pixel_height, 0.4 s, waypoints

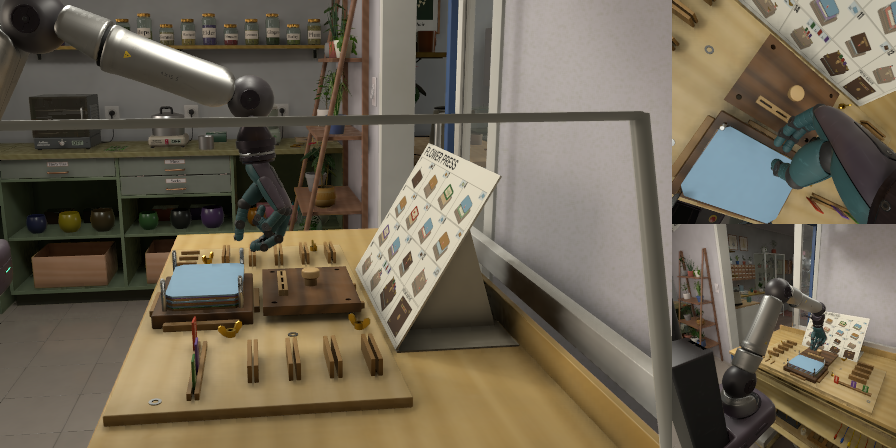R -152 296 1162, -52 85 -6, 85 53 4, 16, tips 15 31 124, 24 62 125, 7 62 125, -10 41 63, -22 39 56. Base. Camera 427, 0 23 97, 100 1 0

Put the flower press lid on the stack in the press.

R248234138500500497499t500500501i500500500m500500500r500499503l500500504
